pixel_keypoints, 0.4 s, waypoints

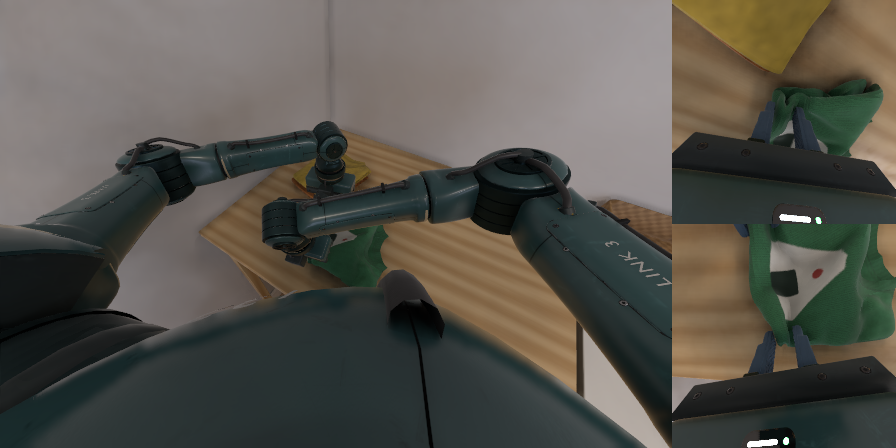R -56 66 533, 11 31 94, 95 25 -20, 26. L -12 -39 616, 1 61 80, 95 24 -20, 26. Base. Head 14 53. Camera 1277, 0 -61 -79

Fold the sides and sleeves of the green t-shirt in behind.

R460517489466533491484541491 L492423490502477491486471492 B500500500
